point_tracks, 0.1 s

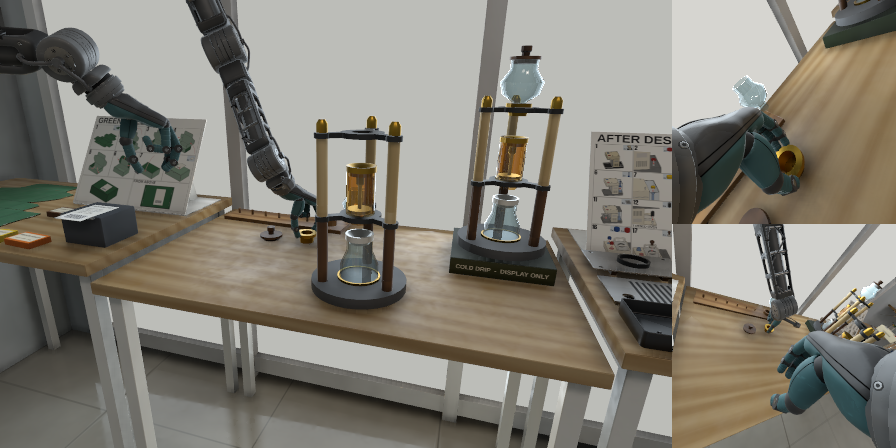R -357 -114 808, 0 95 32, 85 -17 51, 33, tips 15 23 124, 23 71 126, 6 71 126, -10 40 66. L -78 17 1127, 1 94 33, -74 23 -63, 47, tips 15 -15 124, 24 -77 125, 6 -77 125, -10 -40 63. Base. Camera 1146, 1 -95 -32
0: (142.3, 100.0, 0.770)
1: (136.3, 165.6, 0.795)
2: (165.7, 163.0, 0.822)
3: (0.015, 0.023, 0.124)
4: (0.023, 0.071, 0.126)
5: (0.006, 0.071, 0.126)
6: (-0.010, 0.040, 0.066)
10: (304.7, 186.2, 1.087)
11: (296.3, 232.4, 1.105)
12: (315.7, 226.5, 1.148)
13: (0.015, -0.015, 0.124)
14: (0.024, -0.077, 0.125)
15: (0.006, -0.077, 0.125)
16: (-0.010, -0.040, 0.063)
base: (0.000, 0.000, 0.000)

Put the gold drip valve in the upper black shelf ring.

0: (142.4, 99.9, 0.770)
1: (136.4, 165.6, 0.795)
2: (165.8, 163.0, 0.822)
3: (0.015, 0.022, 0.125)
6: (-0.010, 0.041, 0.065)
10: (305.6, 179.0, 1.072)
11: (299.3, 225.2, 1.095)
12: (314.8, 220.9, 1.127)
13: (0.016, -0.036, 0.120)
14: (0.023, -0.065, 0.123)
15: (0.006, -0.066, 0.122)
16: (-0.010, -0.040, 0.060)
